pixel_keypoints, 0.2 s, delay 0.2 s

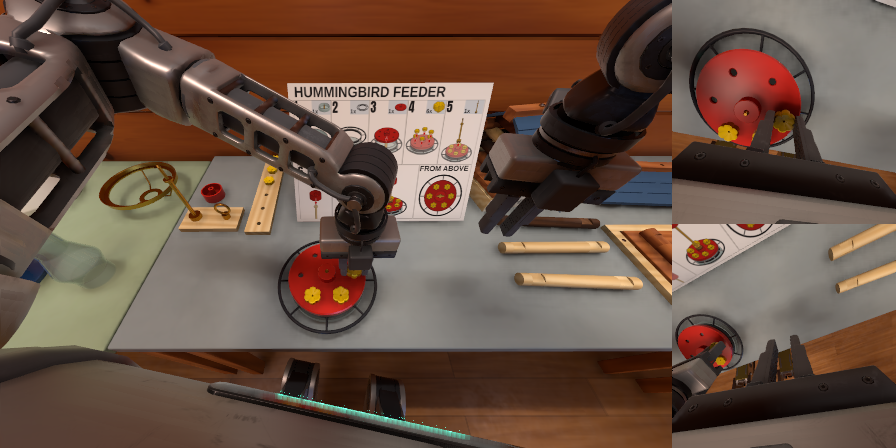R 228 1 316, 0 63 78, 98 14 -11, 19. L 33 80 411, 0 62 78, 100 -1 1, 27. Base. Head 10 52. Camera 445, 0 -62 -78

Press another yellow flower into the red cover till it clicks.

R728387500 L521516550522570539511571539 E500499
